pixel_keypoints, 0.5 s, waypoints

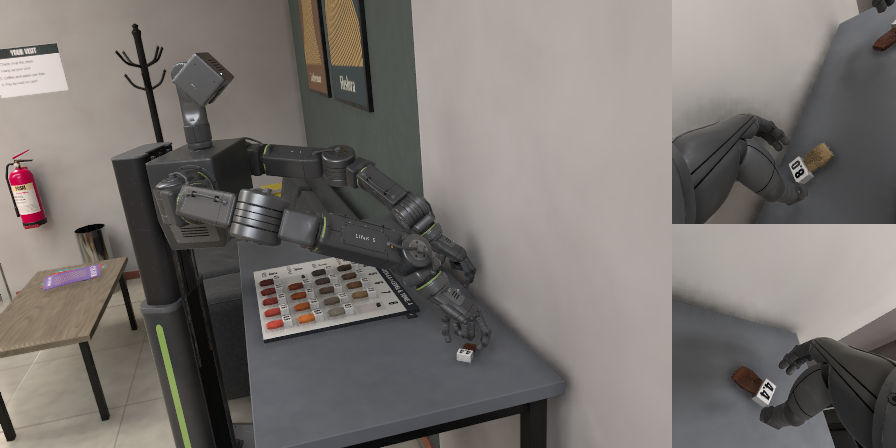R 251 228 1045, 11 94 31, 87 6 -49, 52, tips 13 7 105, 20 71 106, 5 71 105, -8 34 55, -19 34 49. L 285 140 1302, 11 94 32, -92 -3 40, 52, tips 13 -7 105, 20 -71 105, 6 -71 105, -9 -34 55, -18 -32 50. Base. Camera 602, -11 -94 -31

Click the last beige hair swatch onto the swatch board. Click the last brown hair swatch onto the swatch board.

R624589501608667504646676500t500500500i500500500m500500500r500500500l500500499 L613516502599582503631586501t500501500i500500500m500500500l500500500 B500500500
